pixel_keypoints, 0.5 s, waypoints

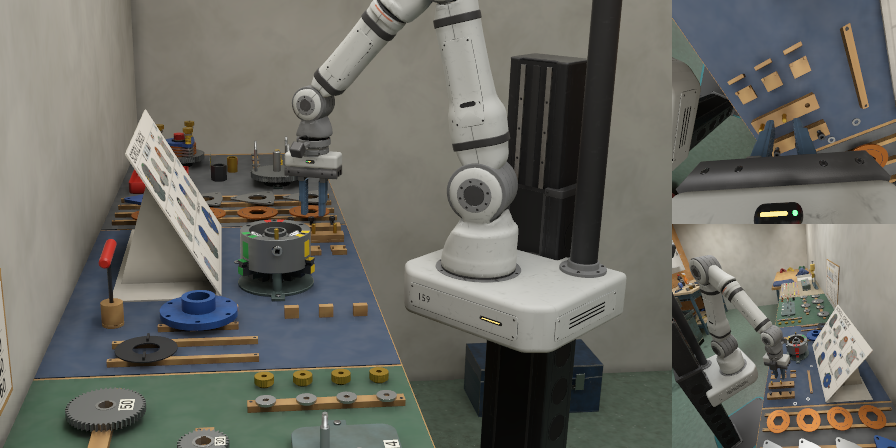R -47 -31 1941, -1 96 29, -97 -8 25, 26. Base. Camera 611, 1 -96 -29

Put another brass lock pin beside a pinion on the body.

R477414505485499505467496504 B500500500
